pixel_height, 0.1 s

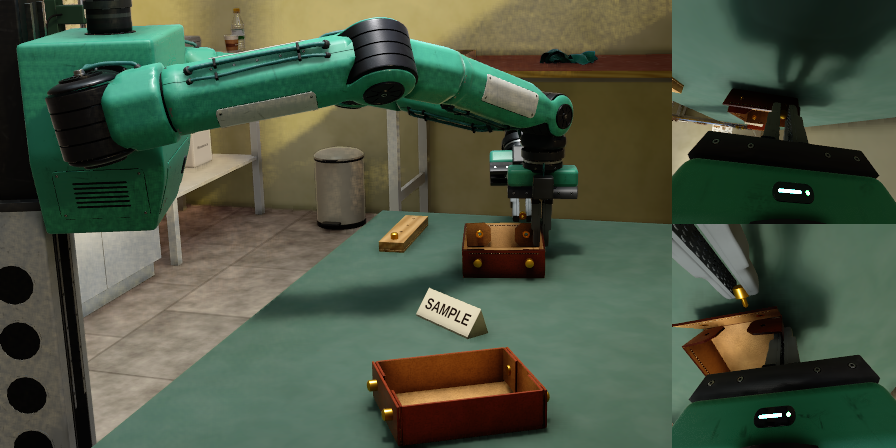R 320 478 1634, -2 100 0, 99 2 -15, 2. L 305 456 1717, -10 69 -72, 99 -1 -16, 11. Base. Camera 503, -1 26 97, 100 4 0

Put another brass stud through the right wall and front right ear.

R540238025500500500498 L523215044498499502489 B500500500
